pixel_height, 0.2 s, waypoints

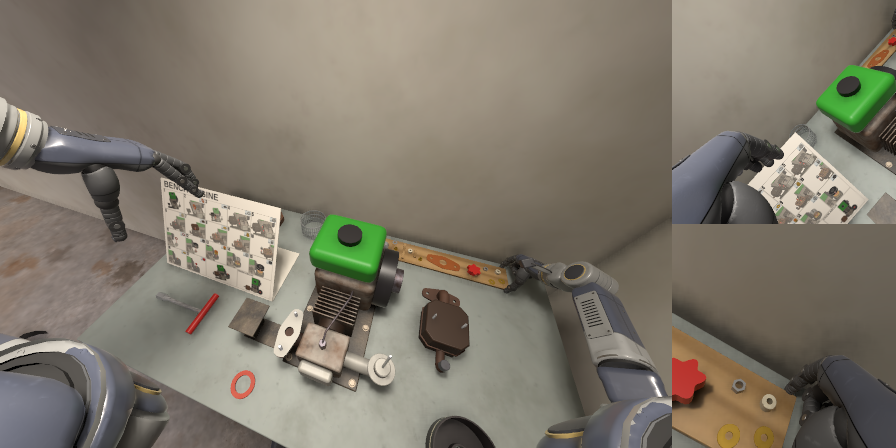R 558 661 374, -17 98 5, 32 0 95, 54, tips 15 0 125, 15 93 126, 6 44 67, -10 40 60, -21 40 54. L -271 238 251, 0 100 0, -56 0 -83, 96, tips 15 12 123, 21 -106 124, 4 -106 125, -13 -107 122, -28 -104 102. Base. Head 5 47. Camera 675, 0 73 68, 100 0 0

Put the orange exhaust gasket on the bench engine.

R505276015500500500485t500522500i501479500m500500497r500500499l500500498 L159209437500500500500 B500500500
